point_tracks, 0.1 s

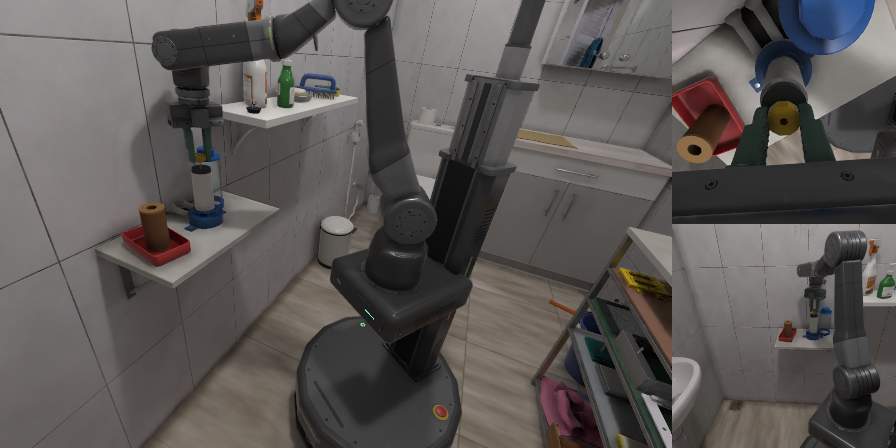R -327 -163 764, -10 87 48, 79 -23 58, 25. Base. Camera 443, 11 -87 -49
0: (193.5, 102.9, 0.706)
1: (189.3, 156.3, 0.751)
2: (208.6, 154.4, 0.777)
base: (0.000, 0.000, 0.000)

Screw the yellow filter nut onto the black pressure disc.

0: (193.7, 104.0, 0.707)
1: (191.8, 157.0, 0.755)
2: (206.6, 155.5, 0.775)
